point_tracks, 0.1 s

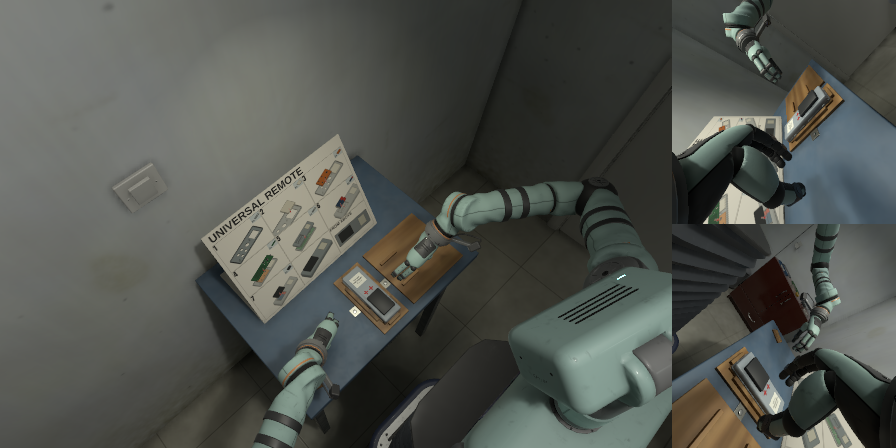R 173 107 1091, -23 41 88, -72 54 -44, 50, tips 12 8 104, 17 70 105, 3 70 105. L -26 256 1054, -10 23 97, -46 85 -25, 30, tips 12 -17 104, 18 -61 106, 4 -60 105. Base. Camera 1126, -3 -50 -86
0: (426.6, 249.4, 0.985)
1: (415.6, 258.8, 1.106)
2: (396.8, 275.6, 1.076)
3: (0.012, 0.008, 0.104)
4: (0.017, 0.070, 0.105)
5: (0.003, 0.070, 0.105)
10: (328.2, 332.5, 0.938)
11: (318.8, 342.3, 1.048)
12: (328.9, 322.7, 1.061)
13: (0.012, -0.017, 0.104)
14: (0.018, -0.061, 0.106)
15: (0.004, -0.060, 0.105)
base: (0.000, 0.000, 0.000)

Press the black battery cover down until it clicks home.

0: (431.7, 246.3, 0.984)
1: (418.6, 255.1, 1.105)
2: (399.9, 271.8, 1.074)
10: (328.0, 332.5, 0.939)
11: (318.7, 342.3, 1.048)
12: (328.8, 322.7, 1.061)
13: (0.012, -0.018, 0.104)
